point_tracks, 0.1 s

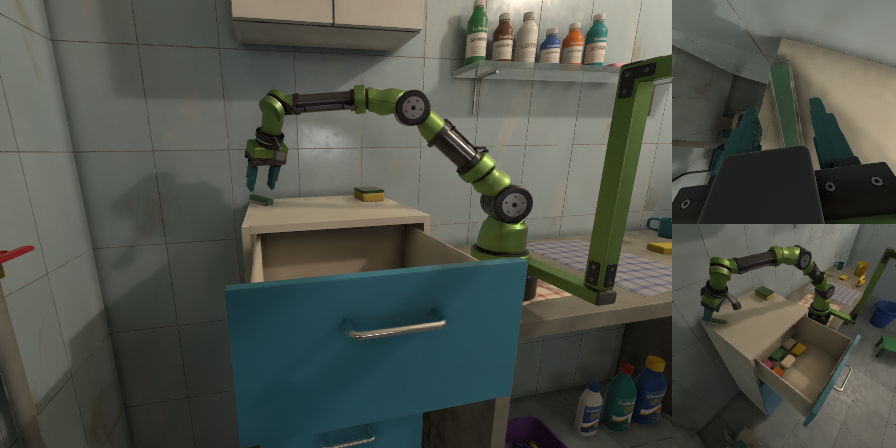R -204 -108 858, -29 76 58, 78 -16 60, 50. Camera 337, -2 -97 -22
0: (267.4, 143.3, 0.789)
1: (247.9, 184.3, 0.837)
2: (271.6, 182.3, 0.879)

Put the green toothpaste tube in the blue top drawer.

0: (266.8, 151.1, 0.798)
1: (247.4, 191.2, 0.846)
2: (270.9, 188.9, 0.888)
